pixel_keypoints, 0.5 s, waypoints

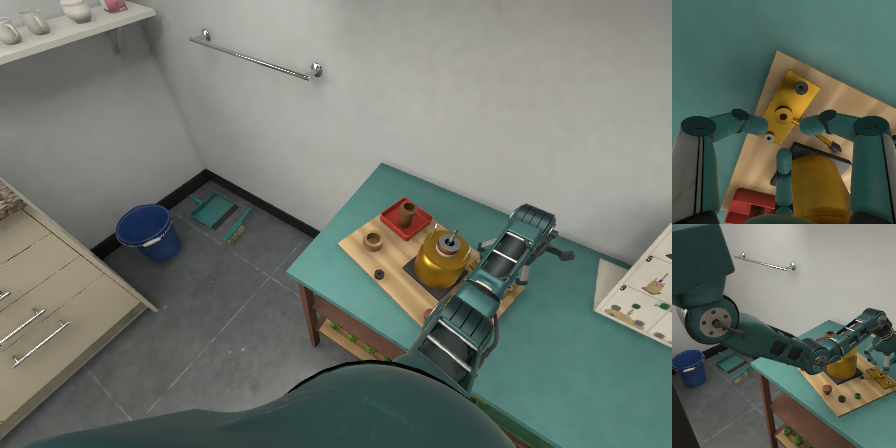R 435 113 767, 0 62 78, -84 43 -34, 40, tips 0 -28 137, 24 14 136, -24 14 137. Base. Camera 738, 0 -62 -78

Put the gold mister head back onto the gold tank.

R676539550663566545647584543t500502500i499500500m502500500 B500500500
